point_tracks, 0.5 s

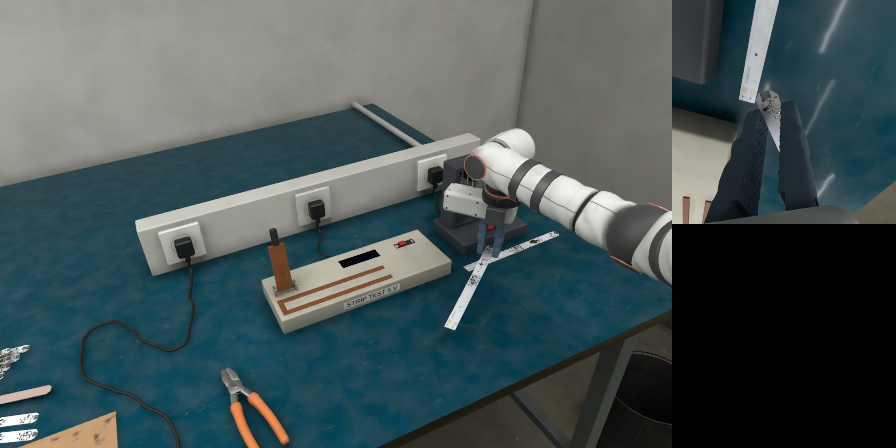R 306 49 937, 5 83 55, 86 24 -44, 17. Camera 637, -7 -83 -55
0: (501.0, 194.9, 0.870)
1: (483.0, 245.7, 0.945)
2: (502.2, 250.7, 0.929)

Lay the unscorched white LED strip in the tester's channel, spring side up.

0: (450.5, 186.7, 0.846)
1: (438.5, 237.6, 0.925)
2: (450.7, 244.6, 0.905)
